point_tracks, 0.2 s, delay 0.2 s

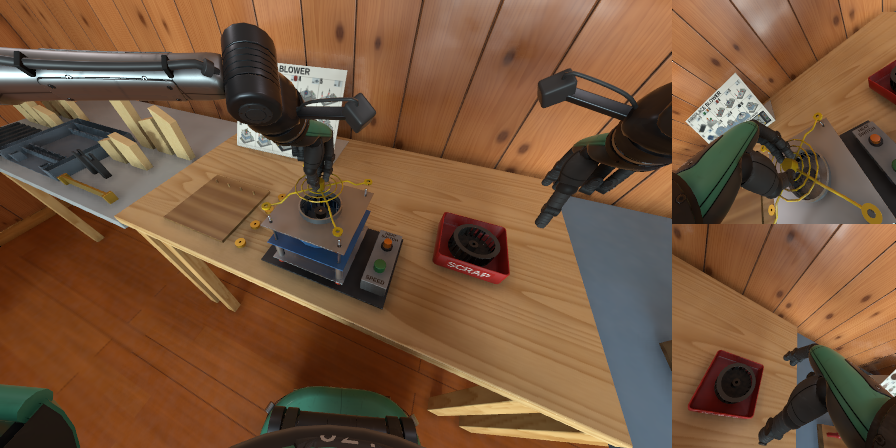R 350 -41 368, 1 66 75, 63 -59 51, 96, tips 15 -12 123, 23 106 124, 6 106 126, -10 40 66, -22 39 60. L -32 -85 421, 0 64 77, -31 73 -61, 14, tips 14 -32 124, 24 -59 125, 6 -61 125, -10 -43 56, -22 -42 51. Base. Head 4 41. Camera 482, -1 -66 -75
0: (616.8, 126.4, 0.278)
1: (543.1, 218.9, 0.338)
2: (553.1, 180.8, 0.397)
3: (0.015, -0.012, 0.123)
4: (0.023, 0.106, 0.124)
5: (0.006, 0.106, 0.126)
6: (-0.010, 0.040, 0.066)
7: (-0.022, 0.039, 0.060)
10: (313.2, 112.9, 0.328)
11: (314.7, 183.5, 0.410)
12: (321.1, 172.6, 0.431)
13: (0.014, -0.032, 0.124)
14: (0.024, -0.059, 0.125)
15: (0.006, -0.061, 0.125)
16: (-0.010, -0.043, 0.056)
17: (-0.022, -0.042, 0.051)
base: (0.000, 0.000, 0.000)
head: (0.070, 0.717)

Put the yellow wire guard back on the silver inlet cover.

0: (616.8, 126.4, 0.277)
1: (543.1, 218.9, 0.338)
2: (553.1, 180.9, 0.397)
5: (0.006, 0.107, 0.125)
7: (-0.021, 0.039, 0.060)
10: (313.7, 119.7, 0.334)
11: (316.6, 185.4, 0.421)
12: (320.1, 178.7, 0.433)
13: (0.016, -0.042, 0.121)
14: (0.023, -0.053, 0.123)
15: (0.006, -0.057, 0.123)
